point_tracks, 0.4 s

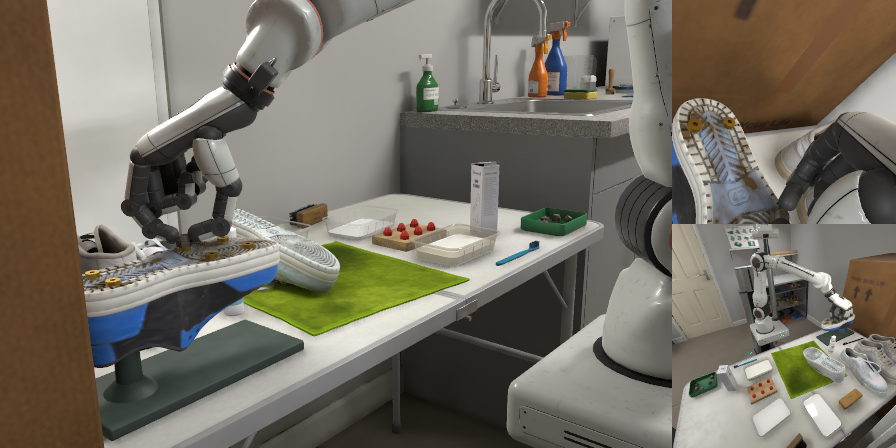R -187 23 807, 0 97 25, -100 -2 6, 1, tips 25 49 155, 26 81 157, 10 63 93, -14 60 82, -31 58 75. Base. Camera 1072, -3 -97 -24
0: (177.3, 144.3, 0.777)
1: (191.5, 242.1, 0.806)
2: (174.2, 241.7, 0.807)
3: (0.025, 0.049, 0.155)
4: (0.026, 0.081, 0.157)
5: (0.010, 0.063, 0.093)
6: (-0.014, 0.060, 0.082)
7: (-0.031, 0.058, 0.075)
base: (0.000, 0.000, 0.000)

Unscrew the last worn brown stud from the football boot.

0: (177.2, 145.8, 0.778)
1: (191.1, 242.9, 0.810)
2: (174.4, 244.0, 0.804)
3: (0.025, 0.061, 0.149)
4: (0.028, 0.070, 0.151)
5: (0.010, 0.064, 0.090)
6: (-0.015, 0.061, 0.079)
7: (-0.031, 0.059, 0.074)
